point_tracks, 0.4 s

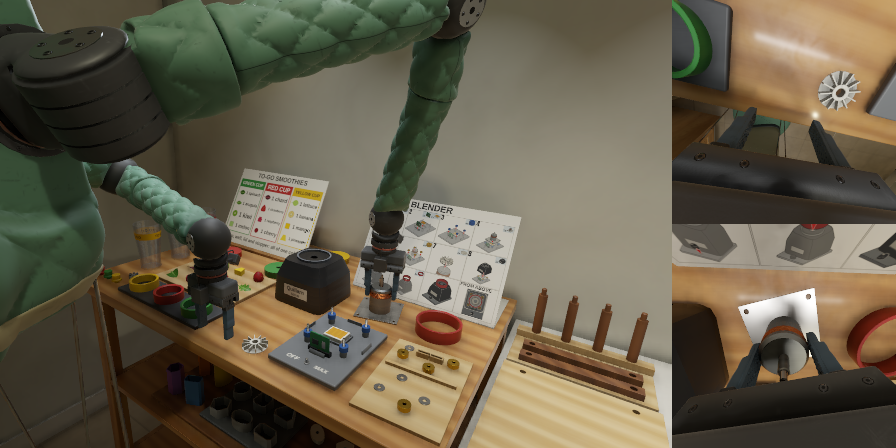R 121 185 1047, -3 96 28, 95 12 -30, 61. L -269 230 868, -3 96 28, 84 17 -51, 74. Base. Camera 524, 3 -96 -28
0: (383.0, 249.8, 1.012)
1: (365.3, 289.0, 1.059)
2: (394.8, 294.4, 1.034)
10: (211.0, 276.6, 0.834)
11: (229.2, 332.9, 0.844)
12: (200.2, 319.9, 0.892)
base: (0.000, 0.000, 0.000)

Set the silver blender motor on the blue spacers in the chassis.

0: (383.4, 246.0, 1.010)
1: (368.2, 286.0, 1.054)
2: (392.6, 290.3, 1.034)
10: (211.3, 276.7, 0.835)
11: (229.5, 332.9, 0.845)
12: (200.5, 319.9, 0.892)
